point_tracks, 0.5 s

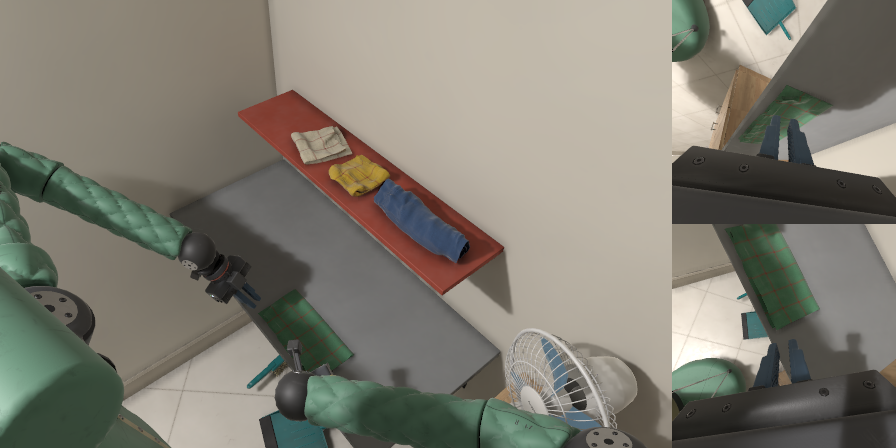R -47 347 1136, 9 18 98, 87 -49 1, 15. L -211 194 1316, 53 63 56, 46 -77 43, 12. Base. Camera 1164, 0 -69 -72
0: (305.5, 388.0, 1.019)
1: (306.8, 384.9, 1.136)
2: (320.6, 377.1, 1.137)
10: (220.9, 272.2, 1.248)
11: (255.4, 294.2, 1.323)
12: (248.6, 304.8, 1.309)
base: (0.000, 0.000, 0.000)

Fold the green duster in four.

0: (322.3, 397.4, 0.985)
1: (317.6, 392.6, 1.102)
2: (333.3, 384.0, 1.104)
10: (228.2, 268.5, 1.234)
11: (256.3, 290.9, 1.321)
12: (252.2, 301.7, 1.302)
